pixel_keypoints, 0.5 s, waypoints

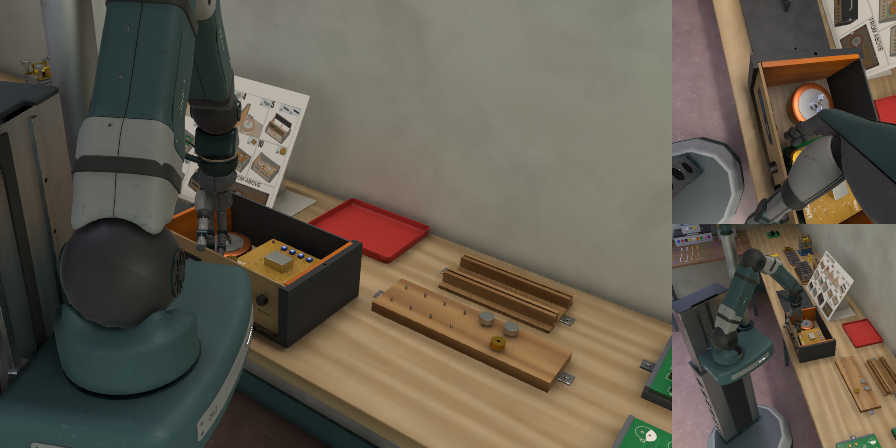R -215 41 1159, -6 99 -15, 0 15 99, 96, tips 15 -12 123, 21 106 124, 4 106 125. Base. Camera 722, 5 -88 -48

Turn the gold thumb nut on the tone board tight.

R399427512383523513397535512t500500500i500499500m500500500 B500500500
